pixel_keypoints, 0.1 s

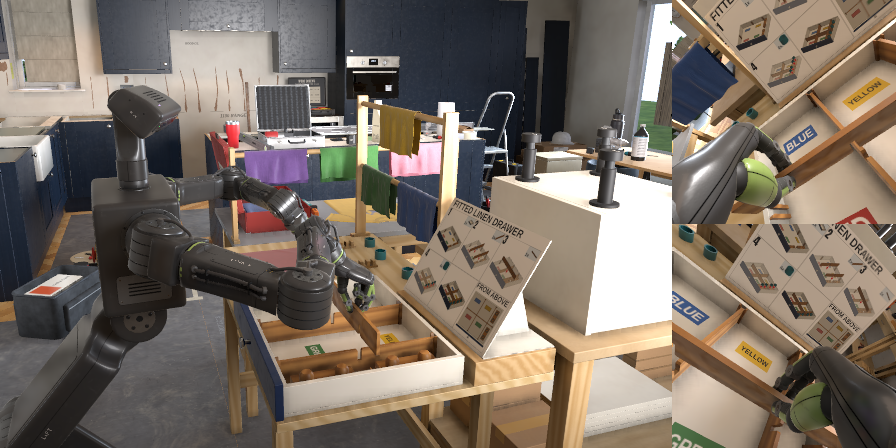R 44 195 1379, 0 96 28, 95 -9 30, 2, tips 14 36 124, 24 53 126, 2 53 125, -10 43 55, -22 42 50. L -36 131 1603, -1 96 28, -95 8 -30, 2, tips 14 -38 124, 20 -54 125, 9 -55 124, -10 -43 56, -22 -41 51. Base. Camera 717, 0 -96 -28

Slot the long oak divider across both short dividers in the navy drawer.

R517557496513630496519629495t506533484i494480490m503485492r500500500l500500500 L485513496482576496488575495t504467483i500519491m496515492r500500500l501501501 B500500500
